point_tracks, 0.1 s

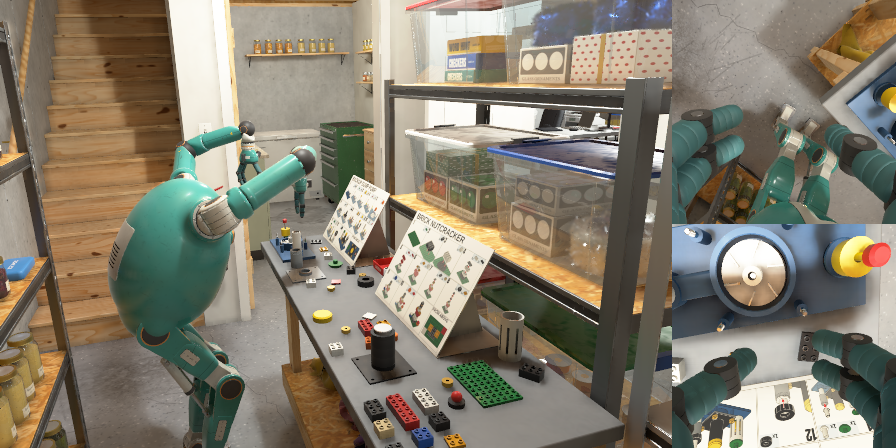R -142 -50 2120, 1 94 33, -18 -32 93, 37, tips 0 -27 145, 12 27 146, -12 27 146. L -374 -180 2283, 3 96 27, 87 11 -49, 55, tips 0 37 146, 12 -35 146, -12 -35 146. Base. Camera 683, -3 -96 -27
0: (299.1, 182.2, 2.081)
1: (300.9, 212.9, 2.094)
2: (299.2, 208.7, 2.147)
3: (0.000, -0.027, 0.145)
4: (0.012, 0.027, 0.146)
5: (-0.012, 0.027, 0.146)
10: (247.7, 154.6, 2.251)
11: (256.6, 182.6, 2.265)
12: (243.1, 181.4, 2.301)
13: (0.000, 0.037, 0.146)
14: (0.012, -0.035, 0.146)
15: (-0.012, -0.035, 0.146)
base: (0.000, 0.000, 0.000)

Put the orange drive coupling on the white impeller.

0: (305.8, 184.4, 2.039)
1: (307.6, 215.8, 2.051)
2: (305.9, 211.5, 2.104)
10: (247.8, 154.6, 2.250)
11: (256.7, 182.5, 2.264)
12: (243.2, 181.3, 2.301)
13: (0.000, 0.036, 0.146)
14: (0.012, -0.036, 0.146)
